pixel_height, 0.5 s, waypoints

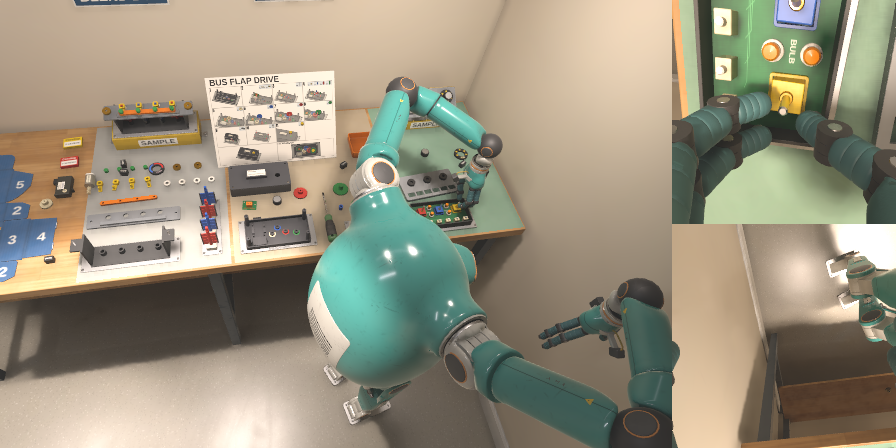R 642 971 351, 0 100 0, -100 0 -9, 126, tips 0 -75 146, 12 74 147, -12 74 147. L 512 1153 880, -5 99 -11, -23 10 97, 14, tips 0 16 146, 12 -16 147, -12 -15 147. Base. Camera 1217, 7 83 55, 100 -8 0

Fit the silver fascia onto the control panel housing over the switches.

R575337245 L463194090501500500535t500521500i500480500m500479500 B500500500
